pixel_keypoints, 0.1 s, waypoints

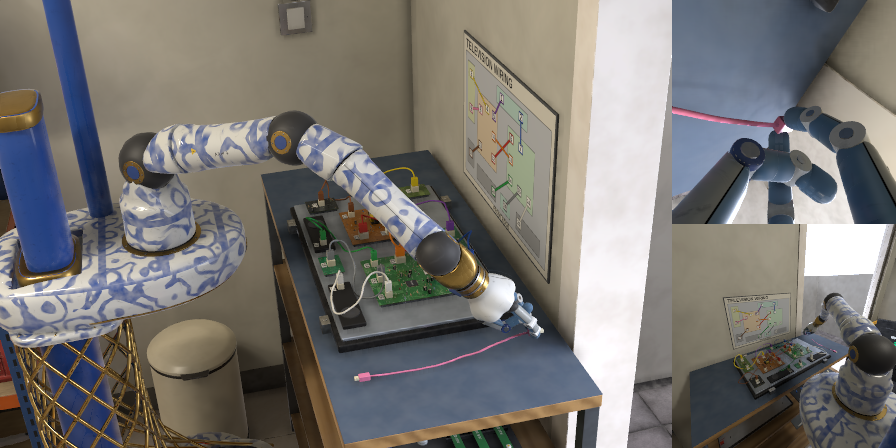R 346 188 1679, 70 55 46, 69 -69 -22, 18, tips 0 28 102, 11 2 148, -12 2 148. Base. Camera 1053, -6 -87 -49

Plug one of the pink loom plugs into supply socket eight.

R640592493677650492687637494t500500501i487497494m512498494 B500500500
